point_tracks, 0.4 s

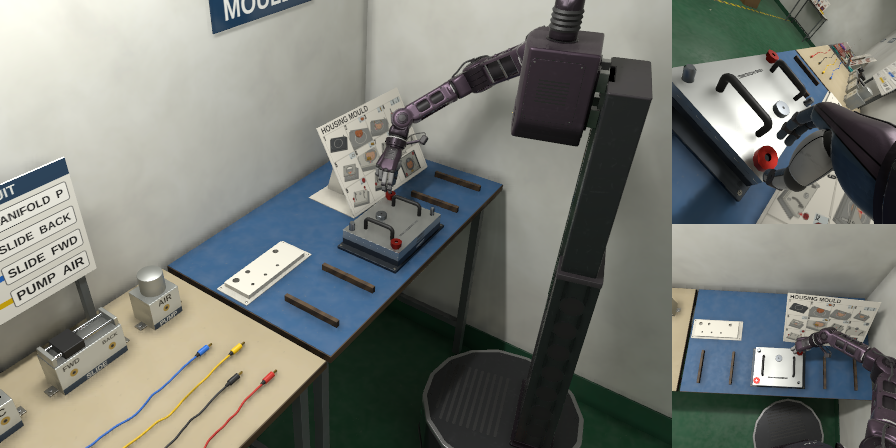R 168 -118 1868, -1 83 56, -43 50 -75, 39, tips 12 14 104, 20 65 105, 5 65 105, -8 33 56, -18 33 50. Base. Camera 1070, 0 -82 -57
0: (392.4, 149.6, 1.801)
1: (393.2, 180.3, 1.890)
2: (386.3, 189.0, 1.846)
3: (0.012, 0.014, 0.104)
4: (0.020, 0.065, 0.105)
5: (0.005, 0.065, 0.105)
6: (-0.008, 0.033, 0.056)
7: (-0.018, 0.033, 0.050)
base: (0.000, 0.000, 0.000)

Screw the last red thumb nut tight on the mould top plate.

0: (391.4, 153.0, 1.805)
1: (392.2, 183.1, 1.895)
2: (386.8, 192.3, 1.850)
3: (0.012, 0.014, 0.105)
6: (-0.009, 0.034, 0.055)
7: (-0.017, 0.033, 0.049)
